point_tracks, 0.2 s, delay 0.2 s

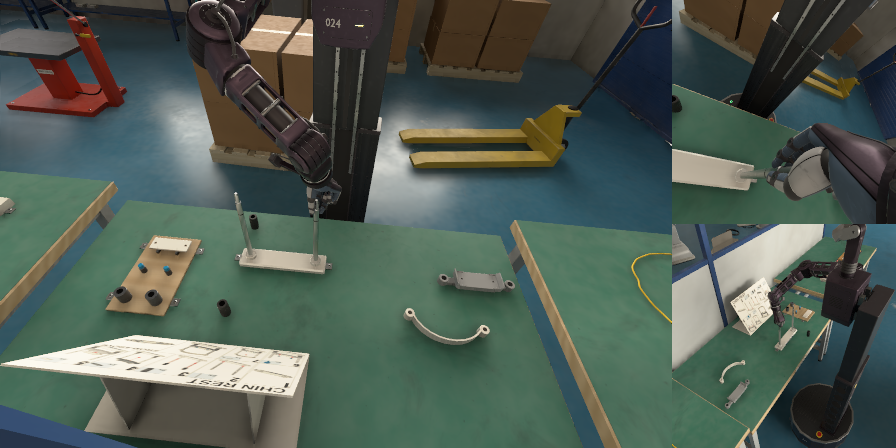R -47 -34 723, -18 82 55, 46 -42 78, 5, tips 18 31 104, 20 47 105, 4 48 104, -8 36 47, -18 35 42. Base. Camera 741, 6 -68 -73
0: (323.3, 162.7, 0.657)
1: (312.7, 210.8, 0.714)
2: (317.9, 206.9, 0.733)
3: (0.018, 0.031, 0.104)
4: (0.020, 0.047, 0.105)
5: (0.004, 0.048, 0.104)
6: (-0.008, 0.036, 0.047)
7: (-0.018, 0.035, 0.042)
base: (0.000, 0.000, 0.000)

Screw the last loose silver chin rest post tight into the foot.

0: (330.3, 170.1, 0.641)
1: (311.4, 208.5, 0.720)
2: (319.4, 209.8, 0.726)
3: (0.017, 0.050, 0.096)
4: (0.018, 0.038, 0.102)
5: (0.005, 0.040, 0.101)
6: (-0.009, 0.036, 0.047)
7: (-0.018, 0.034, 0.043)
